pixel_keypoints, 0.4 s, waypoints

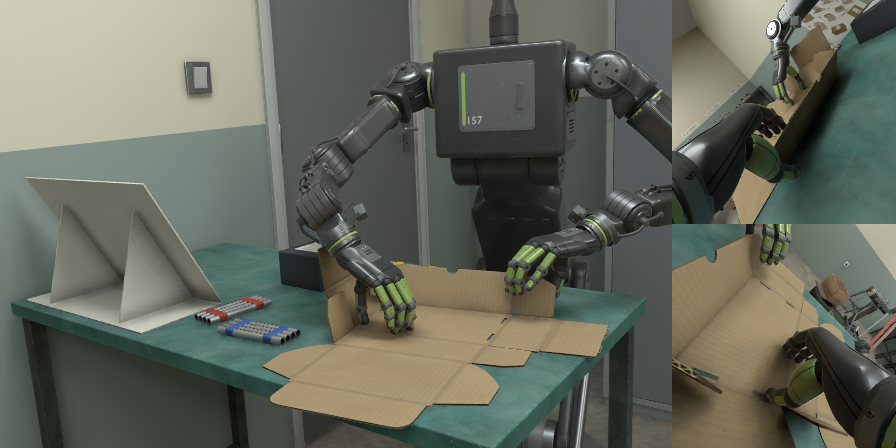R 81 164 1140, 8 98 18, 83 4 -56, 64, tips 16 8 124, 20 93 125, 5 83 124, -12 82 122, -27 84 109. L 335 120 1159, -38 92 3, 89 35 30, 60, tips 15 -9 125, 21 -84 125, 4 -85 126, -12 -85 121, -27 -83 111. Base. Camera 399, -6 -98 -19

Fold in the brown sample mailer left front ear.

R544555504530652503564661511t499517499i501488501m499499501r500500500l500500500 L717506463706617465665588464t500500500i500501500m500500500r500500500l499496499 B500500500
